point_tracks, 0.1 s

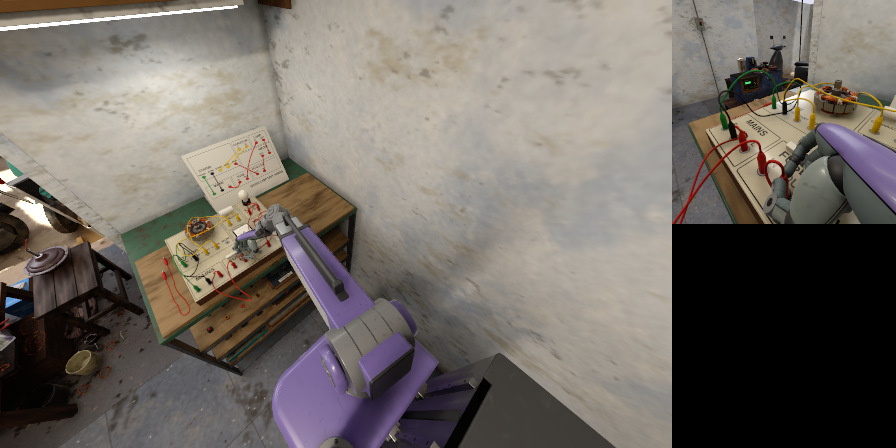R -357 135 868, -19 96 22, -95 -24 21, 0, tips 22 37 105, 20 55 102, 7 32 70, -8 28 64, -17 31 56. Base. Head -42 50. Camera 1672, 0 -65 -76
0: (246.1, 228.3, 0.841)
1: (245.1, 258.4, 0.866)
2: (240.7, 257.0, 0.870)
3: (0.022, 0.037, 0.105)
4: (0.020, 0.055, 0.102)
5: (0.007, 0.032, 0.070)
6: (-0.008, 0.028, 0.064)
7: (-0.017, 0.031, 0.056)
base: (0.000, 0.000, 0.000)
head: (-0.734, 0.866)

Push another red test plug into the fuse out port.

0: (245.9, 227.8, 0.840)
1: (244.9, 258.0, 0.864)
2: (240.4, 256.6, 0.868)
3: (0.021, 0.053, 0.094)
4: (0.022, 0.042, 0.093)
5: (0.007, 0.032, 0.072)
6: (-0.008, 0.029, 0.064)
7: (-0.016, 0.031, 0.058)
